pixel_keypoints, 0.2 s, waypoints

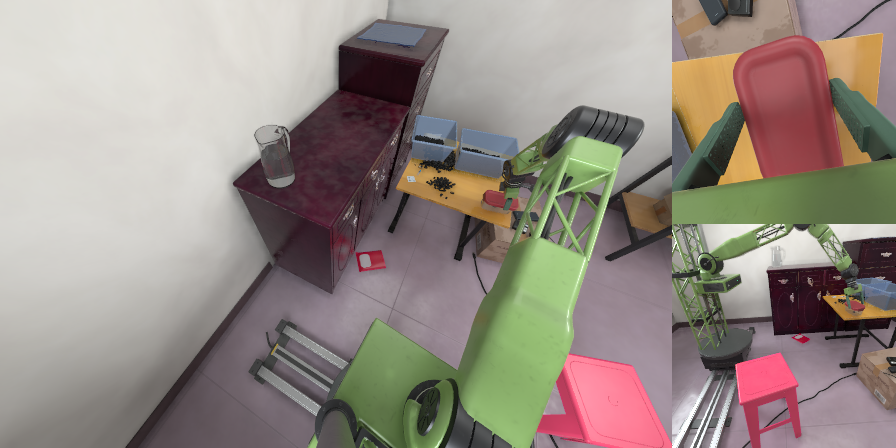R 867 -122 1141, 38 48 79, -31 87 -38, 91. Base. Camera 1449, 0 -58 -81

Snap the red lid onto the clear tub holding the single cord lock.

R672440509667452504667475506 B500500500
